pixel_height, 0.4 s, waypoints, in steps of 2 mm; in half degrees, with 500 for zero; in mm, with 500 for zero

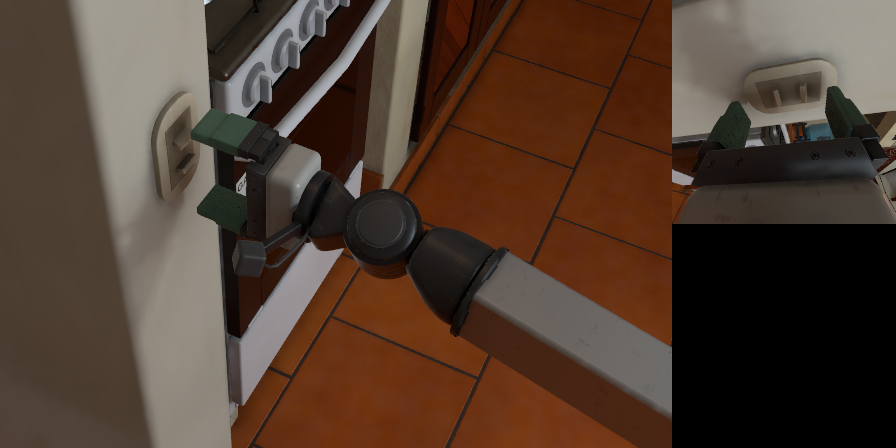R -85 691 679, -90 0 44, 0 -100 0, 94. Camera 1693, 4 75 66, 100 -5 0

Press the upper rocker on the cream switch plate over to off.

R287189505500500500500
